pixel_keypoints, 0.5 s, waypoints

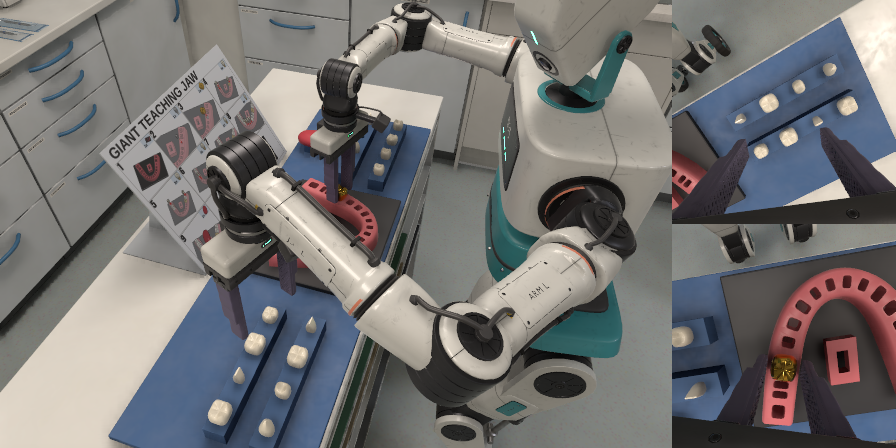R 8 -72 1099, 0 70 71, -59 57 -57, 41. L -103 119 754, 0 71 71, -63 55 -55, 88. Base. Camera 799, 0 -71 -70

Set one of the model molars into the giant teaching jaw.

R512339494516399497506424492 L407535522395622554439613485 B500500500
